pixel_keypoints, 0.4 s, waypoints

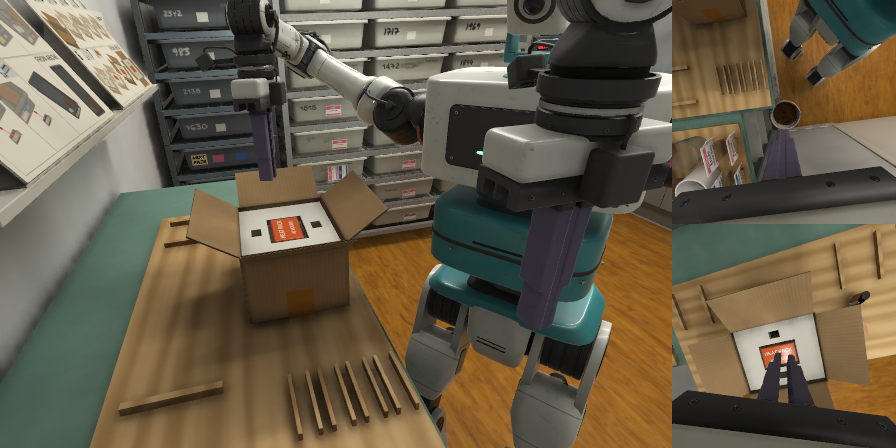R -127 -96 727, 5 92 39, 14 -39 91, 12. L 180 78 351, 3 89 45, 96 -15 22, 0. Base. Camera 488, -3 -89 -45

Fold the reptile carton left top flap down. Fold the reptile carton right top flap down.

R424322502429424501434418501 L725442506703622505685628505 B500500402
